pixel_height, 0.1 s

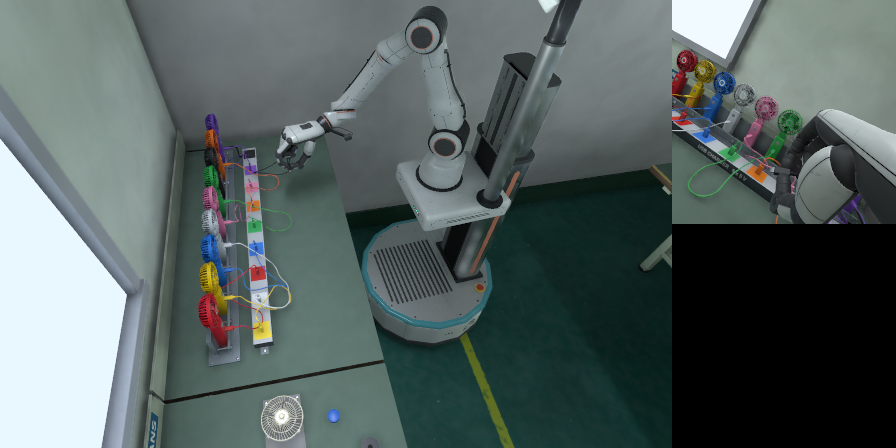R -186 992 1085, -43 84 -34, -79 -53 -30, 0, tips 24 53 154, 26 80 156, 9 64 89, -14 60 80, -31 59 73. Base. Camera 1137, -1 77 64, 100 1 0

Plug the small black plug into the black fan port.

R283164160494517506501t502514494i502486493m500500500r500500500l501500501 B500500500
